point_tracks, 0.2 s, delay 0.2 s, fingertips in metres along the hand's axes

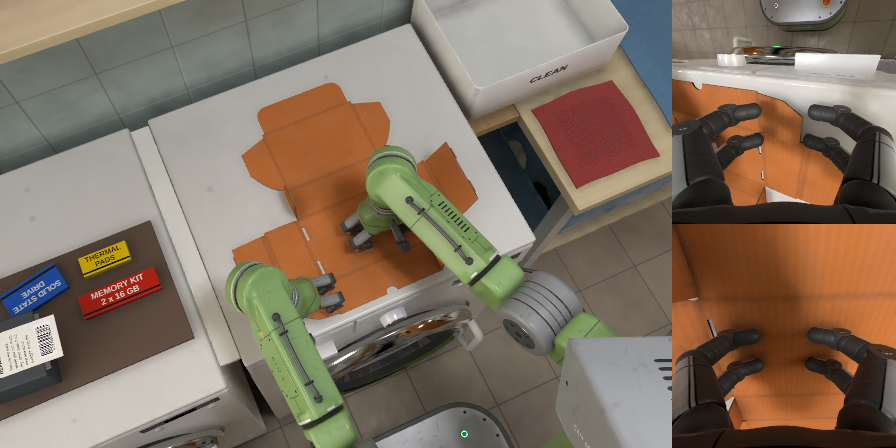R 83 15 1366, -2 36 93, -91 38 -17, 45, tips 18 -30 130, 18 31 130, -18 31 131, -18 -31 130. L -41 153 1291, 30 22 93, -86 48 16, 45, tips 19 31 131, 18 -30 131, -18 -30 131, -18 30 131. Base. Camera 1274, 0 -37 -93
0: (383.7, 206.8, 1.254)
1: (393.8, 224.6, 1.371)
2: (363.0, 237.4, 1.360)
3 thumb: (0.018, -0.030, 0.130)
4 index: (0.018, 0.031, 0.130)
5 middle: (-0.018, 0.031, 0.131)
6 ring: (-0.018, -0.031, 0.130)
10: (288.3, 299.6, 1.180)
11: (296.9, 315.9, 1.296)
12: (327.7, 299.3, 1.286)
13 thumb: (0.019, 0.031, 0.131)
14 index: (0.018, -0.030, 0.131)
15 middle: (-0.018, -0.030, 0.131)
16 ring: (-0.018, 0.030, 0.131)
base: (0.000, 0.000, 0.000)

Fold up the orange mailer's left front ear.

0: (384.8, 210.6, 1.268)
1: (395.6, 228.6, 1.385)
2: (363.0, 242.1, 1.373)
3 thumb: (0.018, -0.033, 0.134)
4 index: (0.018, 0.032, 0.133)
6 ring: (-0.018, -0.034, 0.134)
10: (305.4, 289.4, 1.191)
11: (304.8, 309.9, 1.306)
12: (336.6, 294.1, 1.303)
13 thumb: (0.018, 0.031, 0.130)
14 index: (0.018, -0.031, 0.131)
15 middle: (-0.018, -0.031, 0.131)
